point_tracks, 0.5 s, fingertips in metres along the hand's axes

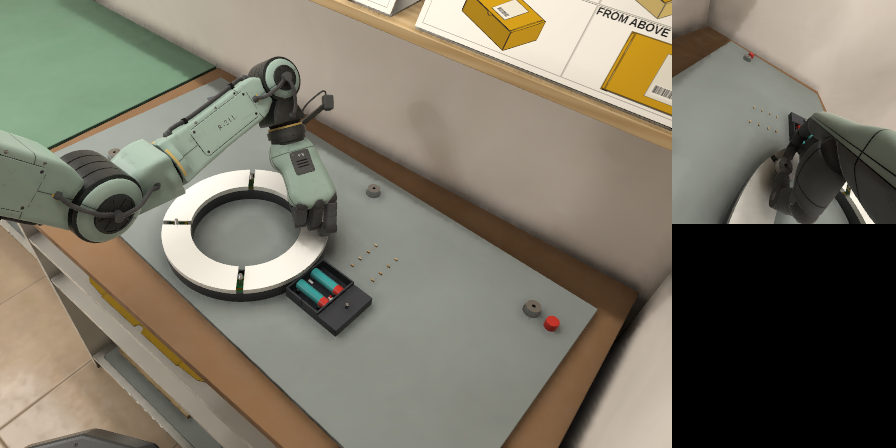R -41 0 974, -5 69 72, 45 66 -60, 10, tips 22 35 129, 23 76 131, 8 54 76, -13 52 67. Base. Camera 1510, 5 -69 -72
0: (313.9, 173.2, 0.887)
1: (309.1, 217.6, 0.983)
2: (316.2, 228.5, 0.965)
3 thumb: (0.022, 0.035, 0.129)
4 index: (0.023, 0.076, 0.131)
5 middle: (0.008, 0.054, 0.076)
6 ring: (-0.013, 0.052, 0.067)
base: (0.000, 0.000, 0.000)

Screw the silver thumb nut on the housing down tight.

0: (314.5, 173.4, 0.888)
1: (306.6, 217.7, 0.983)
2: (319.6, 228.7, 0.965)
3 thumb: (0.022, 0.030, 0.129)
4 index: (0.024, 0.080, 0.131)
5 middle: (0.008, 0.053, 0.075)
6 ring: (-0.013, 0.051, 0.068)
